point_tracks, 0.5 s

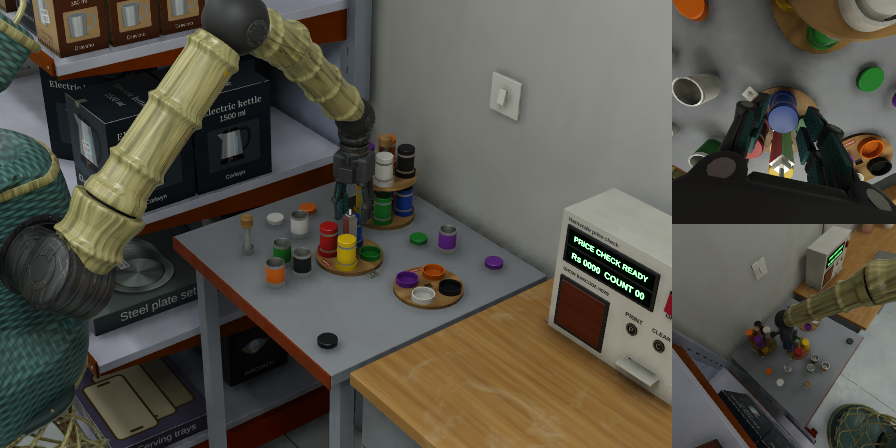R 40 -29 2252, 0 86 51, 91 21 -35, 47. Base. Camera 1223, 1 -86 -51
0: (353.3, 162.4, 2.191)
1: (339.0, 207.2, 2.264)
2: (366.6, 213.2, 2.240)
base: (0.000, 0.000, 0.000)

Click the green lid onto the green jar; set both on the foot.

0: (378.7, 143.9, 2.176)
1: (361.6, 191.4, 2.241)
2: (393.0, 193.3, 2.235)
